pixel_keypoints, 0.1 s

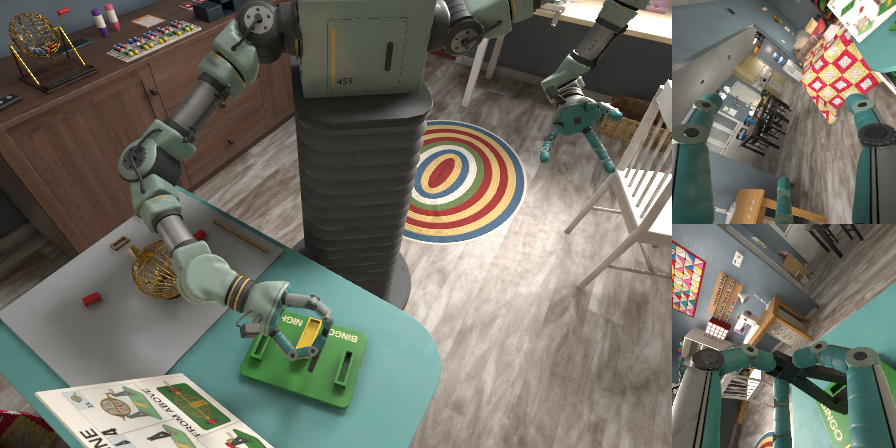R -8 180 660, 93 36 -6, -21 67 71, 23, tips 0 -18 129, 19 8 130, -19 8 131. L 526 -158 809, -12 78 -61, -91 16 39, 142, tips 0 82 147, 71 -41 147, -71 -41 147. Base. Camera 1591, 1 -67 -74

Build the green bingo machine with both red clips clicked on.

R448637531512665521511675507t500502499i489497494m511497493 L735333500707399500797371500 B500500500
